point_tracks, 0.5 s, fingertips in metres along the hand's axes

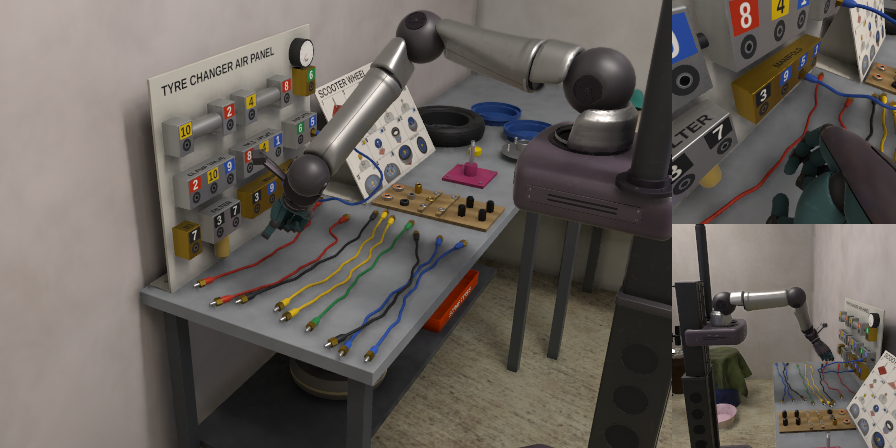R -139 20 1580, -51 75 42, 25 -33 91, 11, tips 17 28 106, 17 66 108, 7 43 74, -10 40 66, -21 39 59. Base. Camera 1616, 1 -89 -45
0: (296.2, 188.3, 1.529)
1: (265.4, 235.5, 1.566)
2: (270.4, 230.3, 1.594)
3 thumb: (0.017, 0.028, 0.106)
4 index: (0.017, 0.066, 0.108)
5 middle: (0.007, 0.043, 0.074)
6 ring: (-0.010, 0.040, 0.066)
7 little: (-0.021, 0.039, 0.059)
base: (0.000, 0.000, 0.000)

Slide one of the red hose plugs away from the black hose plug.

0: (247.4, 224.7, 1.492)
1: (221.3, 273.9, 1.531)
2: (224.9, 266.3, 1.559)
3 thumb: (0.017, 0.028, 0.107)
4 index: (0.017, 0.066, 0.107)
